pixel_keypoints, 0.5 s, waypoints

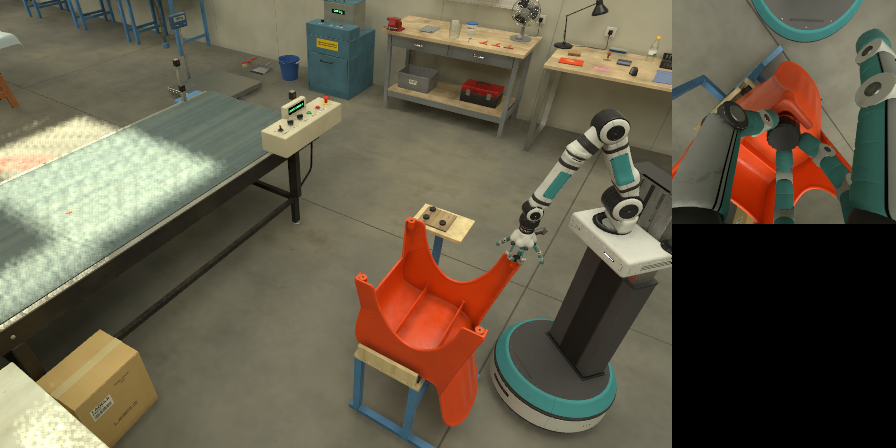R 784 142 1995, 0 78 62, -61 50 -62, 29, tips 0 -22 146, 95 -31 143, 13 18 146, -13 18 146, -98 -32 141. Base. Camera 1840, 0 -78 -62

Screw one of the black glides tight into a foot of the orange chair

R686516500683548491675547508t500513493i494502502m493489494r505491495l499499499 B500500500
